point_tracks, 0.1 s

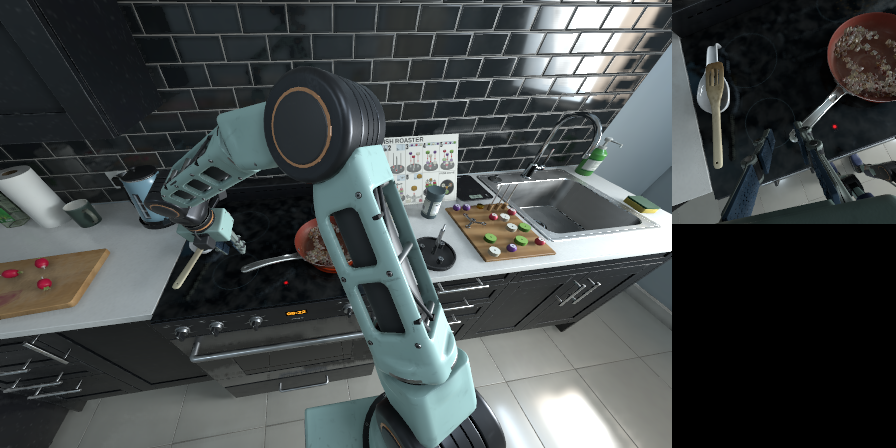R -298 69 678, -1 43 90, 100 -3 2, 36. Base. Camera 670, 0 -74 -67
0: (212.3, 230.1, 0.570)
1: (221.8, 247.4, 0.677)
2: (241.3, 246.7, 0.678)
base: (0.000, 0.000, 0.000)

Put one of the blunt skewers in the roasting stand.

0: (238.0, 218.0, 0.575)
1: (242.6, 241.7, 0.675)
2: (262.2, 240.5, 0.677)
